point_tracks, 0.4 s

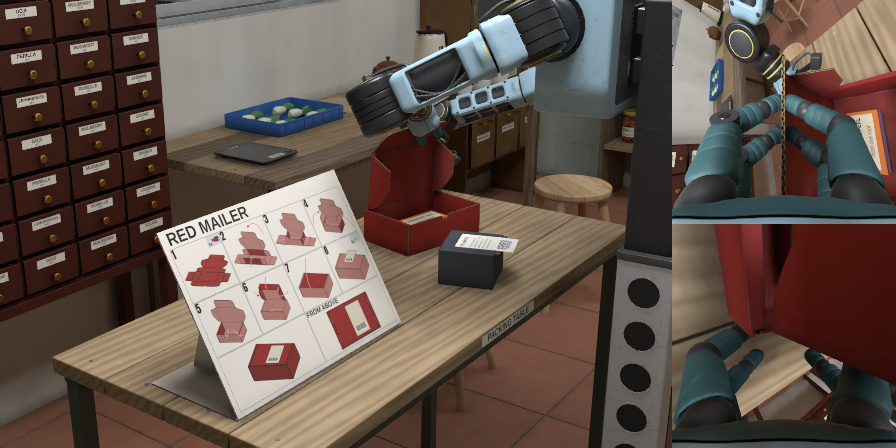R 185 -51 2254, -30 94 -16, -64 -32 -70, 44, tips 19 -30 131, 19 30 131, -19 30 131, -19 -31 131. L 193 -207 2110, 17 23 96, 46 84 -29, 0, tips 19 6 128, 19 -7 129, -19 -5 129, -19 7 129. Base. Camera 739, -1 -94 -33
0: (428.0, 154.3, 2.273)
1: (421.3, 206.1, 2.276)
2: (405.5, 196.9, 2.231)
3: (0.019, -0.030, 0.131)
4: (0.019, 0.030, 0.131)
5: (-0.019, 0.030, 0.131)
6: (-0.019, -0.031, 0.131)
10: (417.6, 110.2, 1.995)
11: (424.5, 132.8, 2.107)
12: (420.1, 125.4, 2.113)
13: (0.019, 0.006, 0.128)
14: (0.019, -0.007, 0.129)
15: (-0.019, -0.005, 0.129)
16: (-0.019, 0.007, 0.129)
base: (0.000, 0.000, 0.000)

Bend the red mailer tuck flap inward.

0: (427.8, 154.4, 2.273)
1: (421.2, 206.3, 2.276)
2: (405.2, 196.9, 2.231)
4: (0.019, 0.031, 0.132)
5: (-0.019, 0.031, 0.131)
10: (430.1, 140.8, 1.991)
11: (427.0, 145.4, 2.111)
12: (426.1, 136.3, 2.109)
13: (0.019, -0.011, 0.119)
14: (0.019, 0.023, 0.108)
15: (-0.019, 0.024, 0.108)
16: (-0.019, -0.024, 0.107)
